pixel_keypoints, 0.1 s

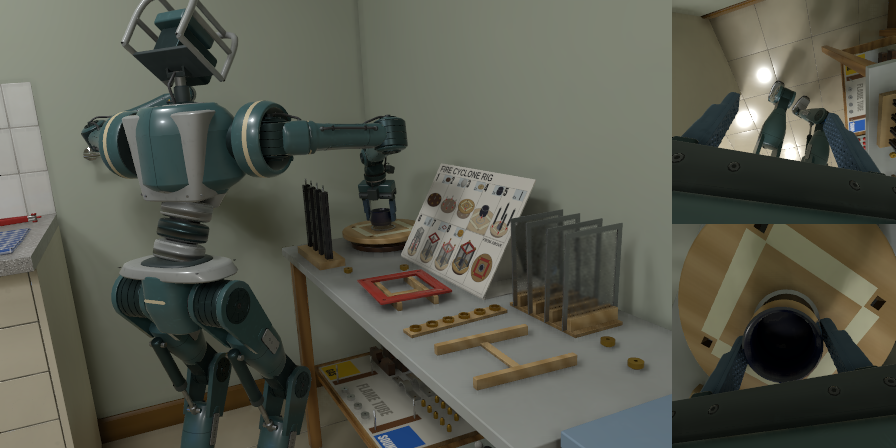R 146 -24 1832, 16 90 41, 90 4 -44, 75. L -462 -210 1844, 8 97 23, 99 -4 -15, 91. Base. Camera 1251, -8 -97 -23

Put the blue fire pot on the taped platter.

R540440503533490501557490504 L353347500 B500500500
